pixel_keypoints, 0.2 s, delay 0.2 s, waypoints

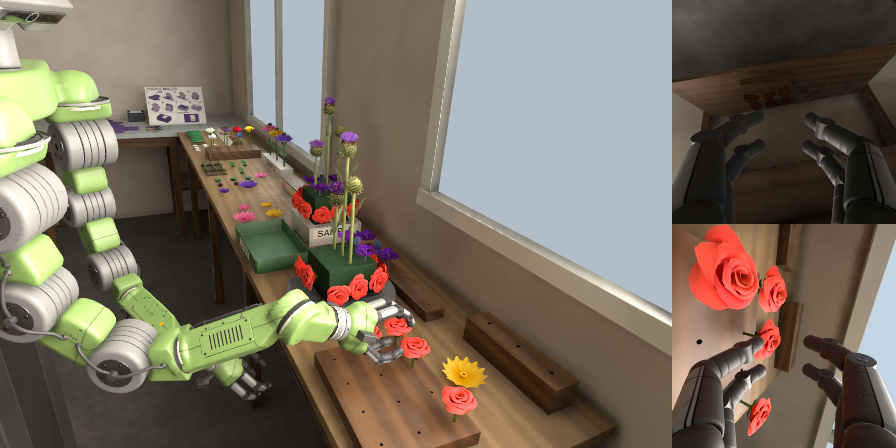R 126 220 875, 78 25 58, 35 -93 -8, 43, tips 19 -30 146, 18 30 147, -18 30 146, -18 -30 146. L -199 401 1118, 58 52 62, -33 -55 77, 44, tips 19 30 146, 18 -30 147, -18 -30 147, -18 30 146. Base. Camera 1530, 4 -92 -40

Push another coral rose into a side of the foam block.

R514665507554693504566658498t500500500i500499500m500500500r500500500 L389705501421711503425746498t500501500i500500500r500501500 B500500500
